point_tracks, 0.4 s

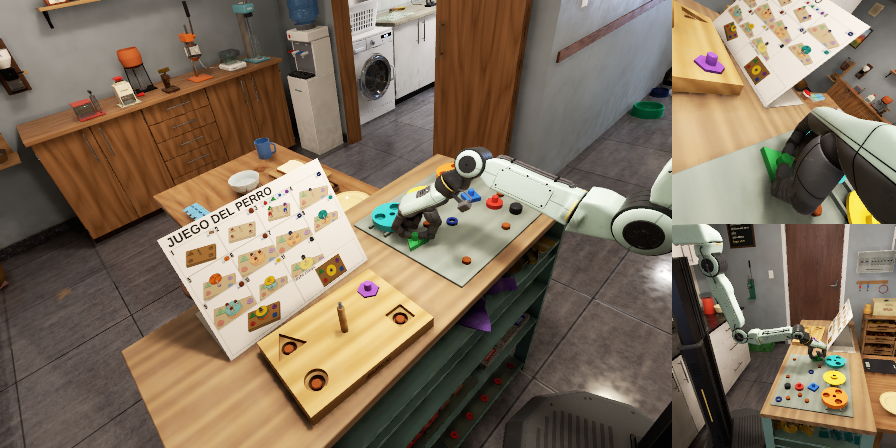R 214 38 1022, 8 79 61, -96 -11 27, 3, tips 22 39 128, 24 71 130, 8 52 85, -13 49 76. Base. Camera 1590, -13 -79 -59
0: (415.5, 200.8, 0.950)
1: (417.7, 237.5, 1.019)
2: (409.0, 236.5, 1.026)
3: (0.022, 0.039, 0.128)
4: (0.024, 0.071, 0.130)
5: (0.008, 0.052, 0.085)
6: (-0.013, 0.049, 0.076)
base: (0.000, 0.000, 0.000)

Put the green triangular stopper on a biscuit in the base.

0: (414.0, 197.2, 0.936)
1: (415.6, 234.7, 1.006)
2: (408.1, 233.8, 1.012)
3: (0.023, 0.045, 0.126)
4: (0.025, 0.064, 0.128)
5: (0.008, 0.052, 0.078)
6: (-0.013, 0.050, 0.071)
